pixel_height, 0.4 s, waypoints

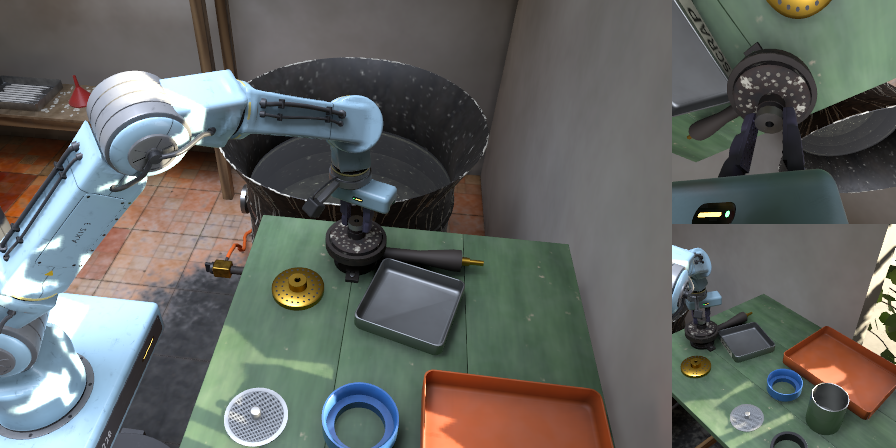R 24 663 746, 0 100 0, -89 0 46, 29. Camera 759, 0 67 74, 100 0 0

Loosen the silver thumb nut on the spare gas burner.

R348222096500402501471
